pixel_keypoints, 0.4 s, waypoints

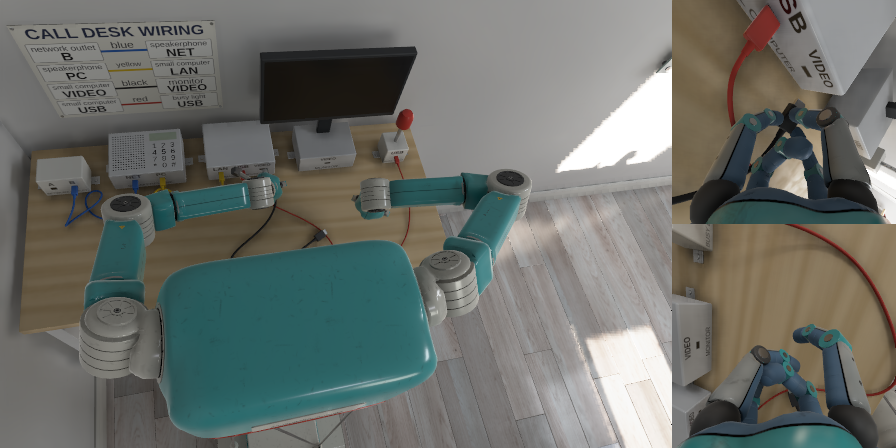R 92 -44 1278, 1 10 100, -42 90 -8, 0, tips 0 13 105, 22 0 123, 0 -16 78, -22 0 123. L -182 -106 1321, 1 -15 99, -23 -96 -15, 0, tips 0 17 123, 10 0 124, 0 17 79, -19 0 126. Base. Camera 1196, 15 -44 -89

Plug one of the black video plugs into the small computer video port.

R535465500t500503497i500500500m500498501r500500500 L418442497426432497428443497t500499500i485500491m500500500r515500494 B500500500
